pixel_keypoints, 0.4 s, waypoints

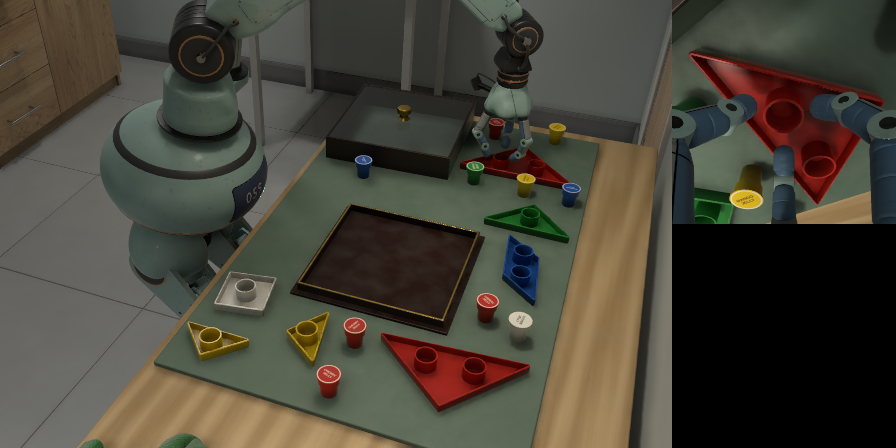R 343 -154 1566, 1 81 59, 99 -9 11, 46, tips 0 -31 147, 26 15 147, -26 15 147. Base. Camera 857, 0 -81 -59

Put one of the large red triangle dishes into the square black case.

R671319507651399507674396506t500509500i493496500m508495500
